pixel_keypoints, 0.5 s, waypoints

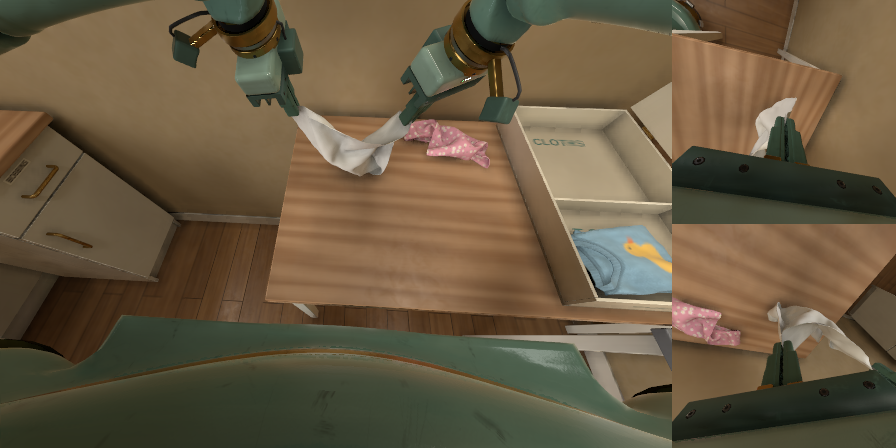R 124 -183 378, -24 15 96, -85 45 -28, 2. L -75 -200 381, 16 17 97, 3 -99 17, 2. Base. Head 3 64. Camera 460, 0 -44 -90

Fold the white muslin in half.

R655133316587256378578261384 L402119320450232379450258384 B500500500
